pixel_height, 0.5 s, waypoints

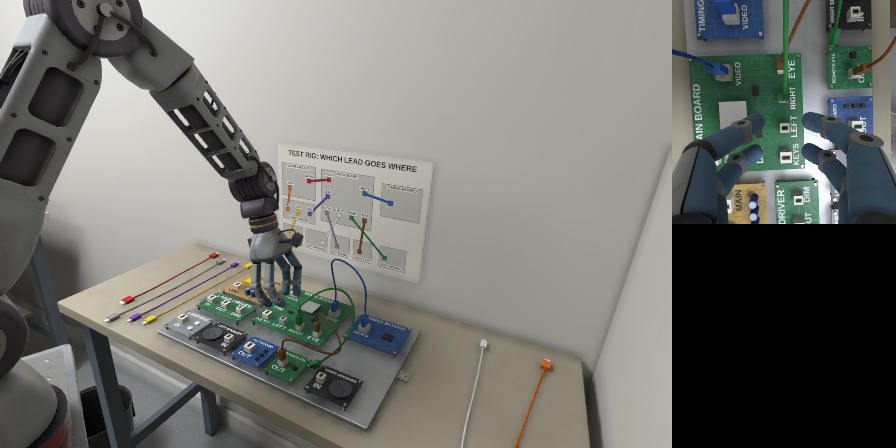R -104 441 718, 24 96 -17, -49 -3 -87, 36, tips 18 -26 147, 18 26 146, -18 26 147, -18 -32 146. Base. Camera 531, 1 35 94, 100 -3 0

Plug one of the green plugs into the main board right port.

R276280120500499500501t500500499i500501500m500500500r500505500 B500500500
